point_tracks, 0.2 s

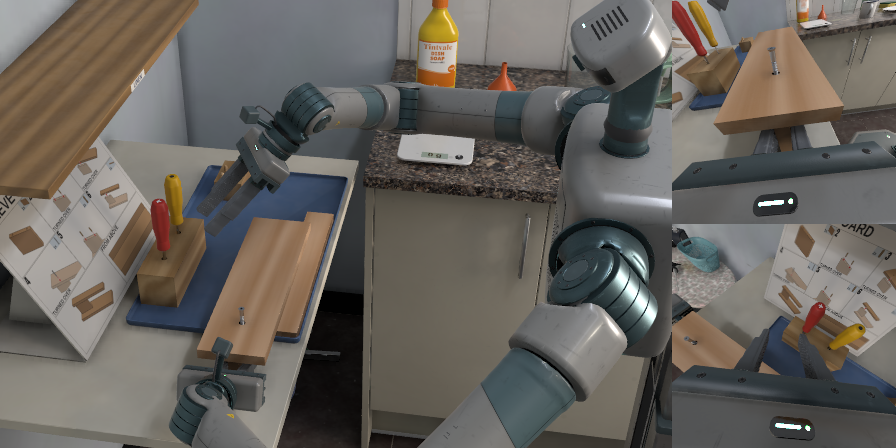R -221 -11 1696, -67 71 22, -32 -53 78, 54. L -154 228 1627, 15 -17 97, 99 9 -14, 18. Base. Camera 1136, 0 -83 -56
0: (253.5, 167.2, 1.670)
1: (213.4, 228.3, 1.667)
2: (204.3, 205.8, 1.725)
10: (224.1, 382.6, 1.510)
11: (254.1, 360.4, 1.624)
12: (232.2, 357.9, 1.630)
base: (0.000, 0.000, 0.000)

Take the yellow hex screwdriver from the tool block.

0: (242.9, 144.5, 1.723)
1: (204.3, 203.9, 1.719)
2: (195.4, 182.9, 1.777)
10: (224.2, 383.3, 1.511)
11: (249.1, 360.9, 1.626)
12: (237.5, 359.6, 1.629)
